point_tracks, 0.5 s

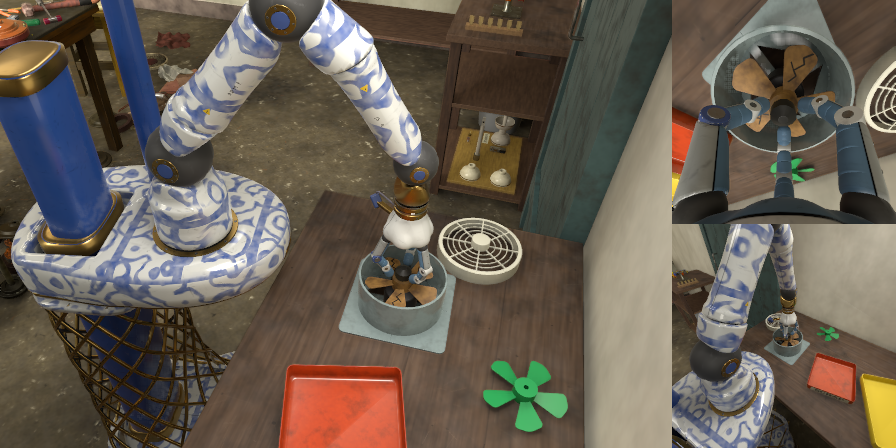R 131 87 1077, 0 74 67, 99 -10 10, 37, tips 0 -27 146, 23 14 146, -23 13 146. Base. Camera 879, 0 -75 -66
0: (408.0, 221.7, 0.997)
1: (388.4, 269.4, 1.074)
2: (417.3, 266.4, 1.079)
3: (0.000, -0.027, 0.146)
4: (0.023, 0.014, 0.146)
5: (-0.023, 0.013, 0.146)
base: (0.000, 0.000, 0.000)

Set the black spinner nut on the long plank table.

0: (408.2, 221.5, 0.997)
1: (393.6, 259.3, 1.094)
2: (412.6, 276.9, 1.059)
4: (0.023, 0.013, 0.147)
